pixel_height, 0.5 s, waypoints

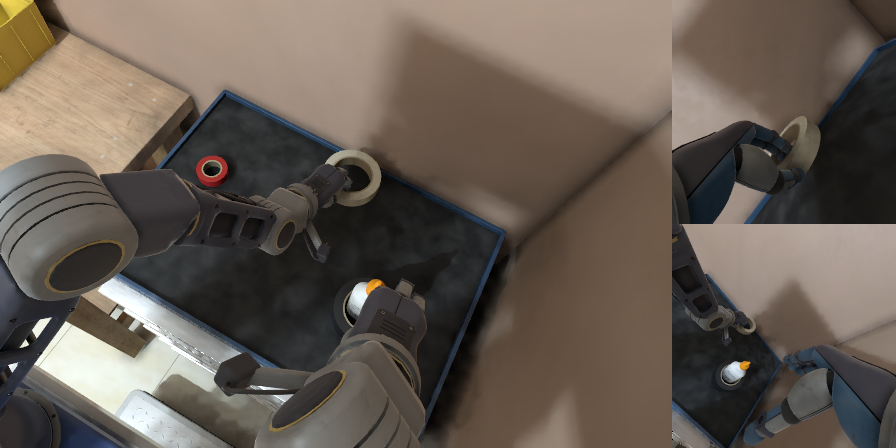R 68 456 92, 0 100 0, 48 0 88, 81, tips 13 -10 103, 18 89 104, 3 90 105, -11 90 102. L 68 773 427, 26 91 33, -56 42 -71, 15, tips 13 -24 104, 19 -52 105, 5 -51 106, -8 -34 50. Camera 850, 8 90 42, 100 -8 0

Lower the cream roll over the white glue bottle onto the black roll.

R365338394 L347209174500505500486t501488497i500505498m500507497r500499498
